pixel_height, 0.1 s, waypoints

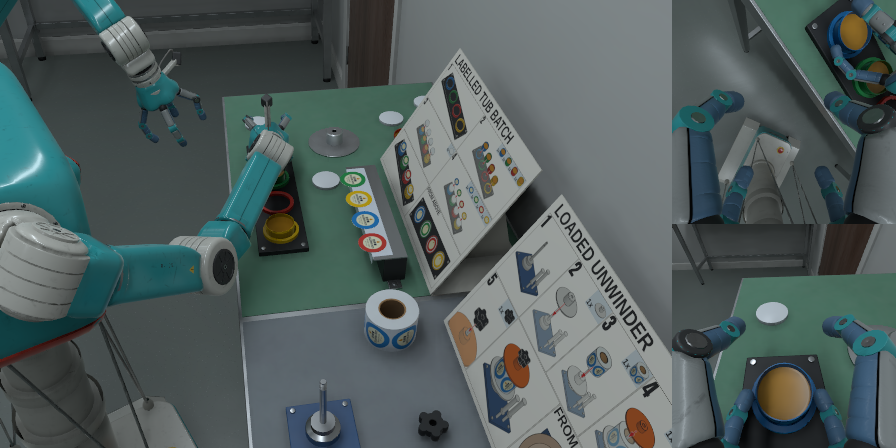R -136 820 1232, -11 42 90, 73 65 -21, 89, tips 0 -51 123, 52 0 123, 0 51 123, -52 0 123. L -314 759 1172, 30 94 14, 90 -33 28, 92, tips 0 53 123, 53 0 123, 0 -53 123, -53 0 123. Base. Camera 883, 1 66 75, 100 -2 0

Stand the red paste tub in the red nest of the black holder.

R267131074500500500503t500498500i502500500m500502500r498500500 L178125125501500499501t500500500i500500500m500500500r500500500 B500500500
